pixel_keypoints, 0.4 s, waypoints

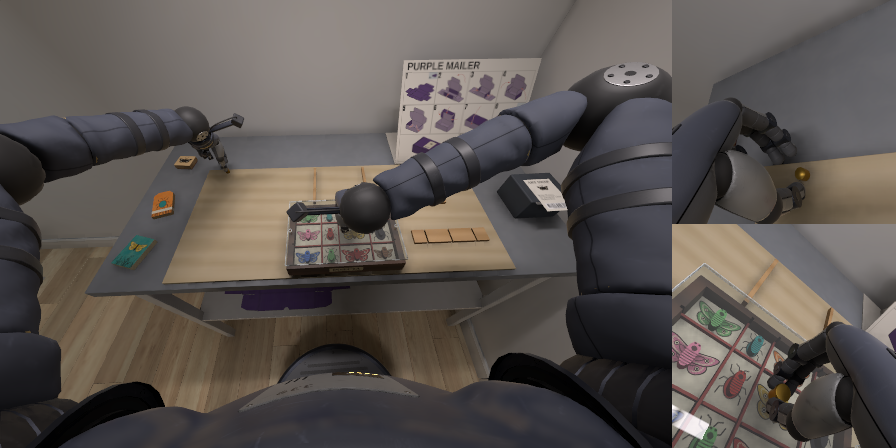R 19 1 541, -1 56 83, -6 -83 56, 6, tips 15 36 124, 23 56 125, 6 57 125, -10 43 56, -22 42 51. L -364 -195 726, 0 58 81, 45 73 -52, 25, tips 15 -27 124, 23 -67 125, 6 -67 125, -10 -40 65, -21 -39 59. Base. Camera 523, 0 -58 -81

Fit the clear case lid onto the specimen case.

R509454517507508518506498510t501511496i499494498m500494497r500500500l500500500 L370358500389416496386402504t500501500i500500500m500500500r500500499l500500500 B500500499
